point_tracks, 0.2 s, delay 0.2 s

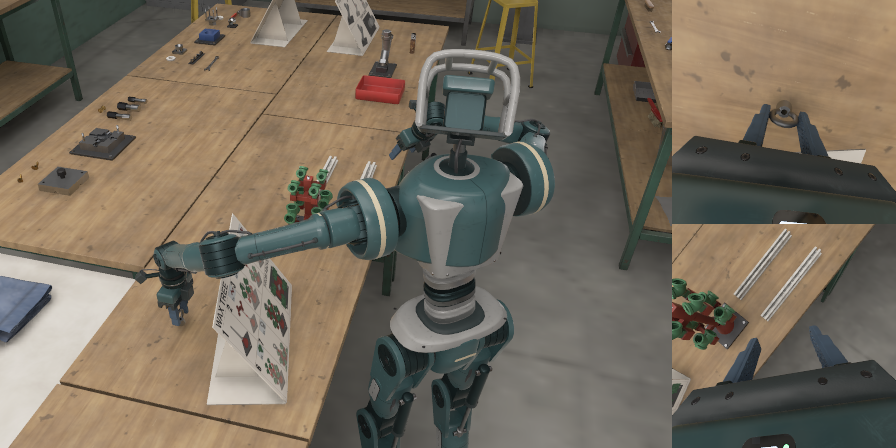R 204 -220 1972, -34 38 86, 82 -33 47, 69. L -420 245 1745, -1 80 60, 27 -57 78, 38. Base. Camera 1283, 1 -80 -60
0: (419.8, 130.7, 1.869)
1: (390.7, 154.8, 1.951)
2: (413.1, 146.6, 1.993)
10: (173.0, 280.7, 1.673)
11: (183.9, 306.8, 1.767)
12: (174.1, 321.6, 1.722)
base: (0.000, 0.000, 0.000)

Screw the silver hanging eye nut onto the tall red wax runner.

0: (420.0, 130.7, 1.869)
1: (390.8, 154.7, 1.951)
2: (413.2, 146.6, 1.993)
10: (175.3, 245.7, 1.667)
11: (182.6, 278.0, 1.747)
12: (179.9, 283.2, 1.730)
